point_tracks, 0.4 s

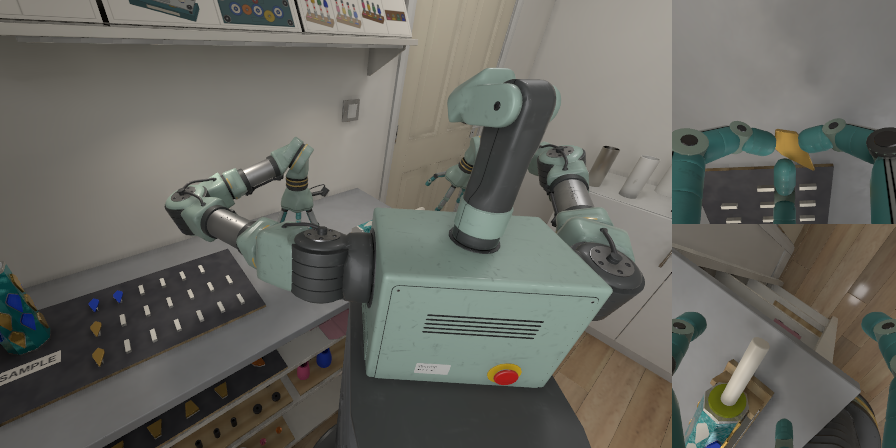R 403 -102 1167, -29 60 74, 54 74 -39, 138, tips 0 -77 146, 67 39 147, -67 39 147. L -114 24 915, -6 84 54, 89 29 -36, 20, tips 0 21 133, 14 -8 132, -15 -8 132. Base. Camera 659, 5 -84 -54
0: (459.6, 173.4, 1.078)
1: (427.3, 181.9, 1.199)
2: (455.5, 211.4, 1.136)
3: (0.000, -0.077, 0.146)
4: (0.067, 0.039, 0.147)
5: (-0.067, 0.039, 0.147)
10: (296.2, 195.2, 0.851)
11: (302.4, 233.1, 0.908)
12: (291.1, 229.1, 0.922)
13: (0.000, 0.021, 0.133)
14: (0.014, -0.008, 0.132)
15: (-0.015, -0.008, 0.132)
base: (0.000, 0.000, 0.000)

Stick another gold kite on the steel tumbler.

0: (461.0, 172.3, 1.085)
1: (429.0, 181.2, 1.206)
2: (457.4, 210.2, 1.142)
4: (0.067, 0.039, 0.146)
5: (-0.067, 0.039, 0.146)
10: (340.0, 186.5, 0.910)
11: (340.5, 222.3, 0.967)
12: (334.9, 219.1, 0.981)
13: (0.000, 0.014, 0.129)
14: (0.011, -0.002, 0.129)
15: (-0.013, -0.004, 0.130)
